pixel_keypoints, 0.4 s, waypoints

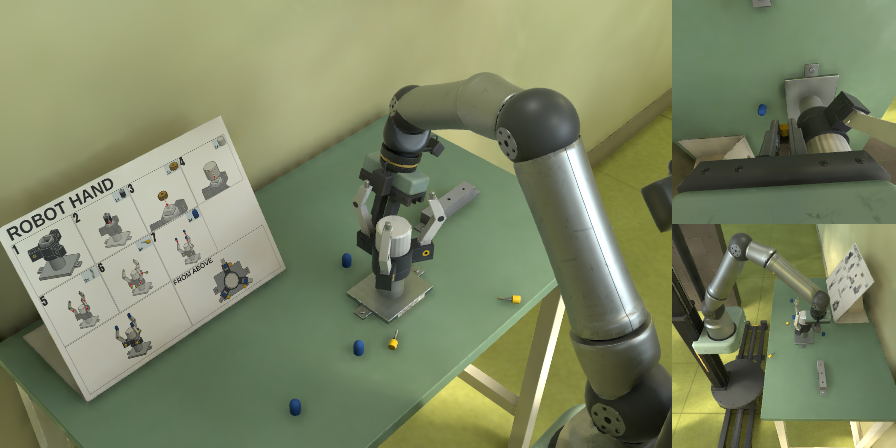R 77 5 1480, -22 86 46, 71 46 -53, 12. Base. Camera 1073, 0 -76 -65

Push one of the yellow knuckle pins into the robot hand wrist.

R556415497535503495544510499 B500501500
